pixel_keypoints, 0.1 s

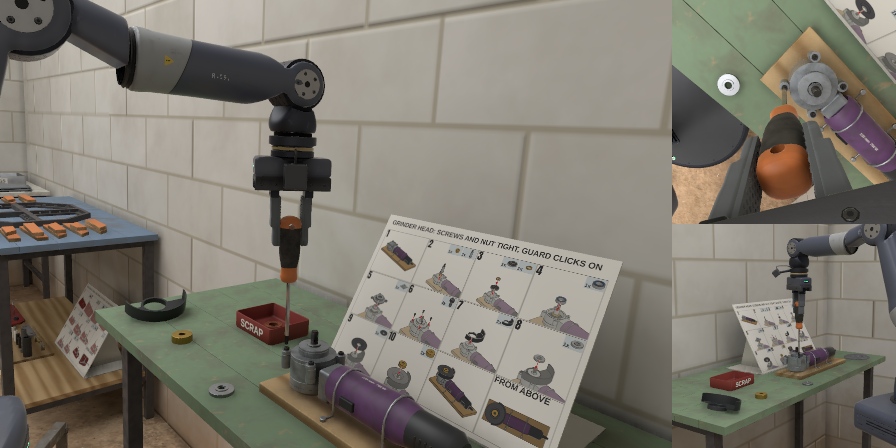R -70 20 771, -5 98 17, 97 0 23, 31. Camera 411, 6 -98 -17

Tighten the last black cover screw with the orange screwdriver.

R455400500447519498458517501
